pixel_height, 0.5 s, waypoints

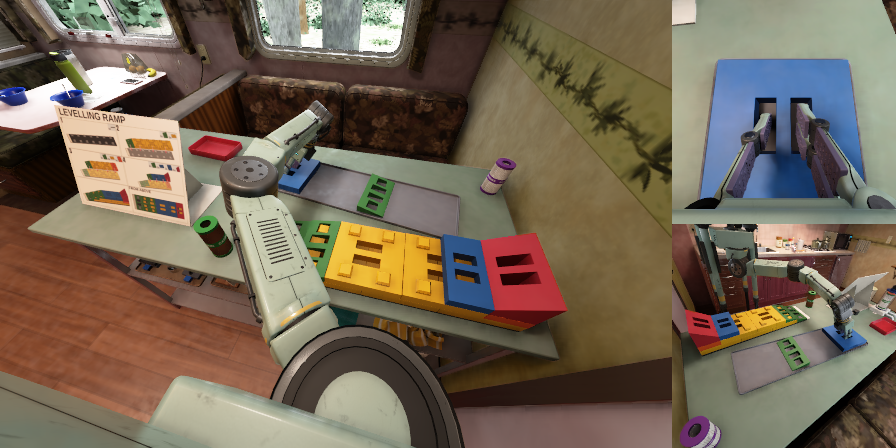R -175 507 704, -50 84 21, 38 0 93, 32. Base. Head 14 50. Camera 543, 0 77 64, 100 0 0

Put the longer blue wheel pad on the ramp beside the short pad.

R288166035500500500468 B500500500
